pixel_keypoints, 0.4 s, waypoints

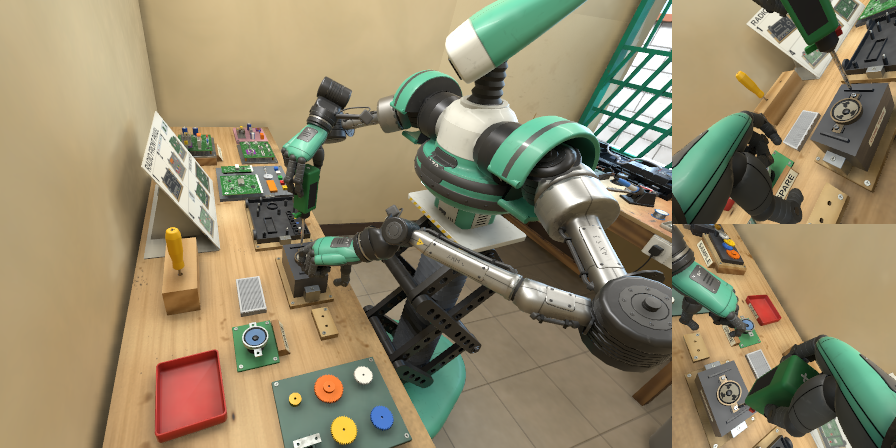R -73 -85 781, -11 84 53, -57 38 -72, 36, tips 17 19 124, 23 70 125, 7 70 124, -10 43 56, -22 42 51. L -34 112 727, -31 76 58, 91 40 -4, 40, tips 15 -9 116, 15 -84 116, 6 -44 74, -10 -40 66, -21 -39 60. Base. Camera 630, 12 -83 -55

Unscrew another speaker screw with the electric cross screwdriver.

R471380510473450503462458516t501537488i498481494m499483493r500499500l501499501 L500515500t500500500i500499500m500500500r500500500l501500500 B500501500
